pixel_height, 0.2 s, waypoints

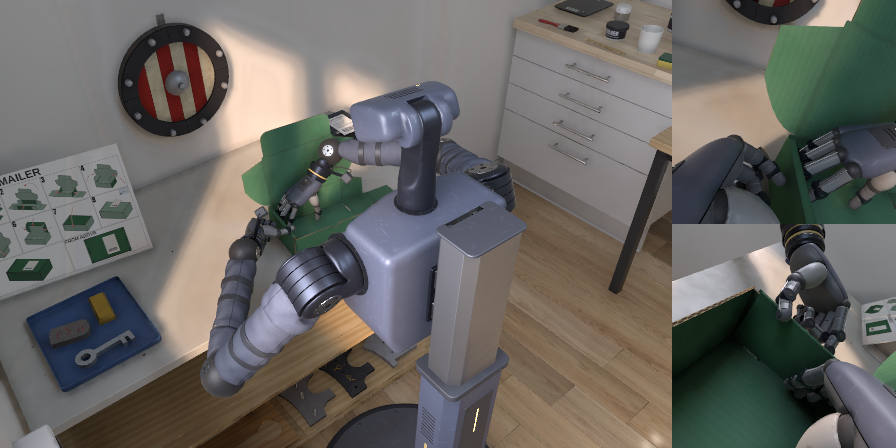R -134 1123 1372, -8 100 -6, -79 -10 -60, 96, tips 15 -9 123, 21 105 124, 4 105 126, -12 108 121, -28 105 102. L -188 1082 1294, 65 52 55, 65 -3 -76, 37, tips 41 -11 122, 15 -81 125, 6 -44 74, -10 -40 66, -21 -39 60. Base. Camera 1143, -2 64 77, 100 3 0

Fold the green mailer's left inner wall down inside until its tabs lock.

R299224017497500501499t504500500i500500500m497530487r499503499l500500501 L287235038510509509480t454494499i508526496m500500499r500500500l500500500
